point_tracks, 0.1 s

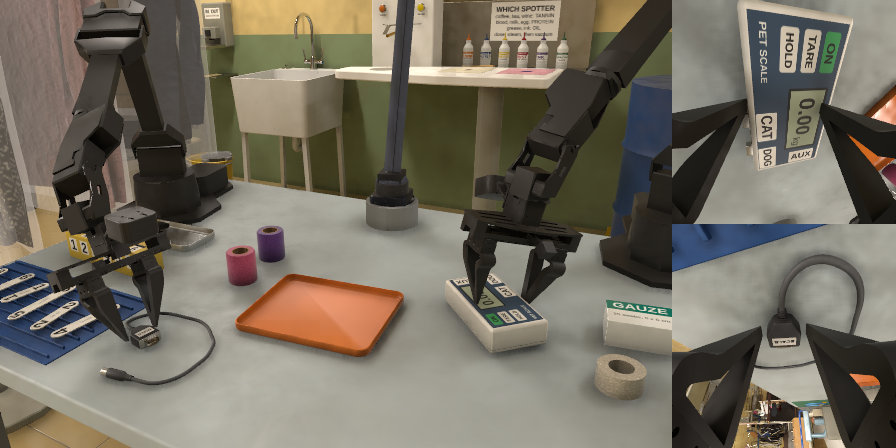R -254 130 734, 36 93 7, 64 -30 71, 40. L 213 93 739, -21 93 31, -95 -13 -27, 66. Camera 397, -3 -93 -36
0: (101.9, 237.8, 0.726)
1: (116.8, 334.5, 0.713)
2: (158.2, 314.6, 0.755)
10: (528.7, 208.1, 0.702)
11: (469.8, 291.4, 0.727)
12: (527.8, 297.7, 0.750)

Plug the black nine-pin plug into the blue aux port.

0: (102.3, 239.4, 0.726)
1: (117.3, 336.1, 0.713)
2: (158.6, 316.2, 0.755)
10: (526.7, 208.7, 0.701)
11: (467.5, 291.9, 0.726)
12: (525.6, 298.5, 0.750)
